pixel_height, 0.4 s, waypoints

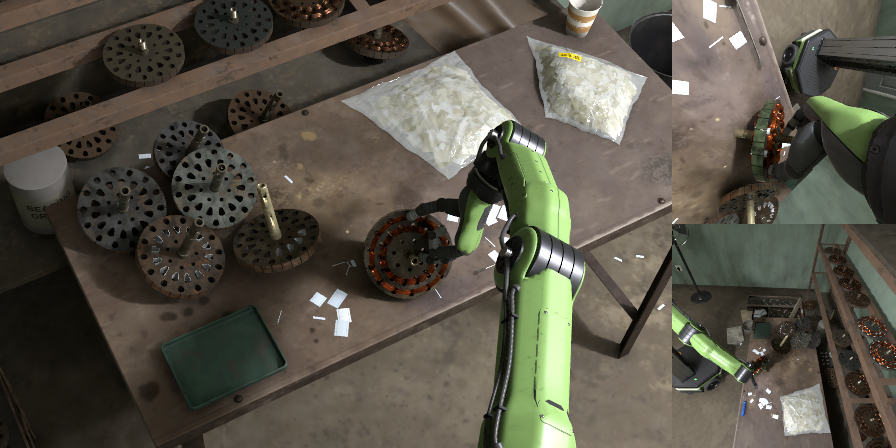R 175 1347 934, -83 53 15, 27 62 -73, 35, tips 15 12 124, 15 81 125, 6 43 74, -10 40 66. Camera 1447, 3 82 58, 100 -3 0

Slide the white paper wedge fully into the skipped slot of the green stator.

R418235094501505497501t500500500i500500500m500500500r500500500
